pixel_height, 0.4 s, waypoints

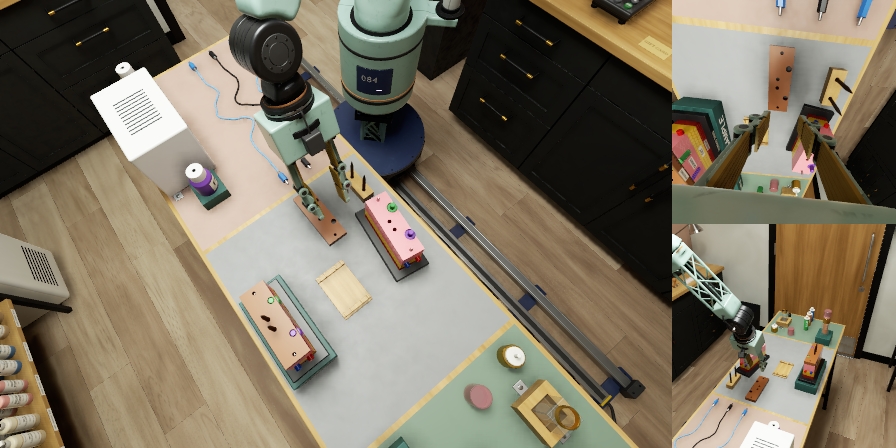R -55 685 336, 21 93 -29, 81 0 58, 56. Base. Camera 815, -5 93 38, 100 6 0

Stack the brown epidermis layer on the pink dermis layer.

R315203078501500502516 B500500500
